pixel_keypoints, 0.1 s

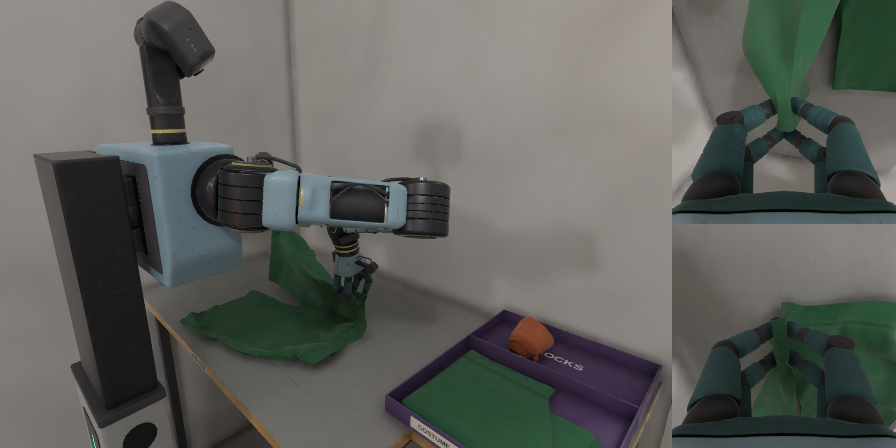R 48 190 998, 15 91 38, -71 36 -60, 2, tips 19 -11 129, 19 7 128, -19 8 128, -19 -9 129. L -196 14 1288, 14 91 38, -71 37 -60, 1, tips 18 11 129, 19 -7 130, -19 -5 129, -19 6 129. Base. Camera 574, -3 -96 -27

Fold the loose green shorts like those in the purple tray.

R516544513524602510521606515t500510496i500485493m500485493r500517492 L433454499439505502441504497t500489495i500518490m500516492r500483491 B487500500
